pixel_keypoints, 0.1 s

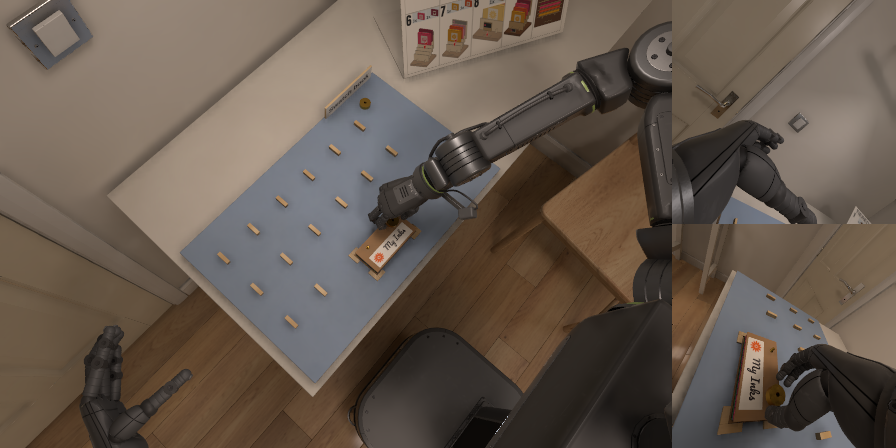R 111 -9 870, -1 33 95, -96 26 -10, 32, tips 12 17 104, 20 61 105, 5 62 105, -8 34 54, -18 32 49. L -212 147 502, 46 -83 30, 89 44 -13, 81, tips 13 10 103, 18 -89 104, 3 -89 105, -11 -90 102, -24 -88 86. Camera 868, 3 -33 -94

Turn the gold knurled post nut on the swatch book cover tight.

R564454498565477503544505493t500500500i500500500m500500500r500500501l500500501 L243852499348728500274663499
